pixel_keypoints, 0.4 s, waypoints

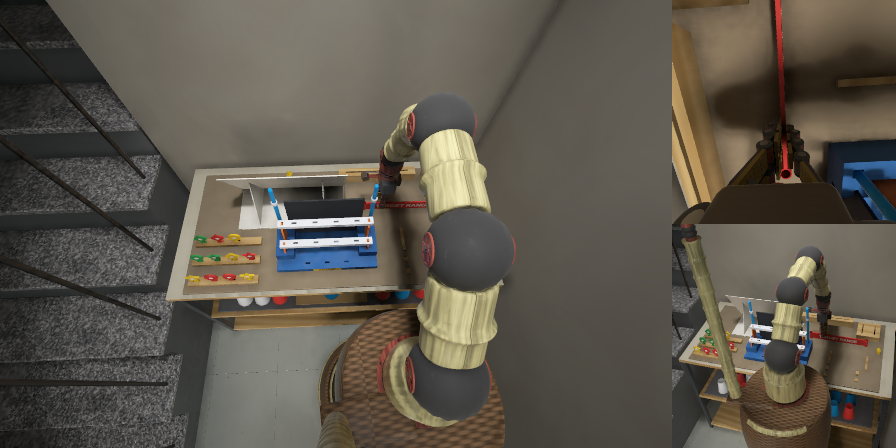R 180 -85 1168, 0 48 88, 3 88 -48, 5. Base. Camera 1036, 0 -48 -88

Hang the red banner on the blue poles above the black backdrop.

R557395361550427372551432376
